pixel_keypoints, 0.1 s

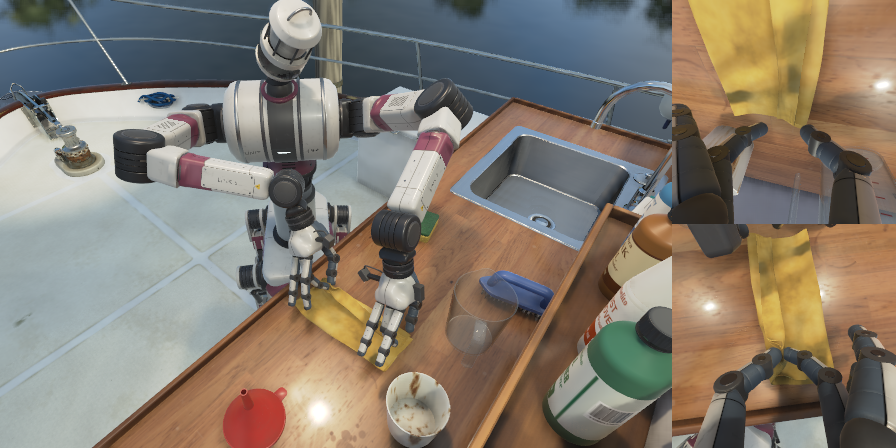R -22 131 883, 34 89 31, -70 46 -54, 0, tips 0 -12 145, 23 78 145, 0 5 147, -23 87 141. L 137 225 806, 11 91 39, 69 -35 63, 37, tips 0 28 145, 23 -100 131, 0 -27 146, -23 -102 130. Camera 762, 0 -73 -69

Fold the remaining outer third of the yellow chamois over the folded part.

R470517501491585499483591500t500512495i500500500m500482491r500501499 L561587497572649500555673495t500500500i500497497m500500500r500500500
